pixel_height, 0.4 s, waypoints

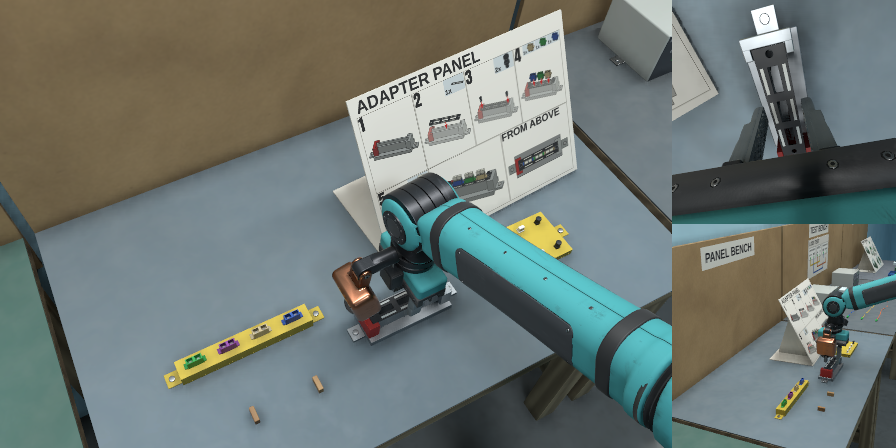R 108 912 500, 0 100 0, 46 0 -89, 38. Camera 965, 0 82 57, 100 0 0

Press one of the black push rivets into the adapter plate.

R492251072544501512484
